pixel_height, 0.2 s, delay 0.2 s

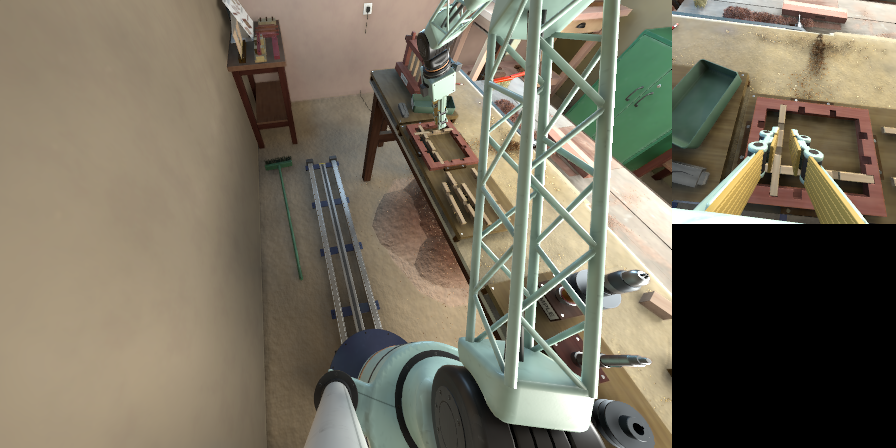R 458 615 893, 43 90 8, 17 1 -99, 22. Base. Camera 688, 0 86 51, 100 0 0

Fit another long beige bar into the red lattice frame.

R444125089499526516500 B500500500
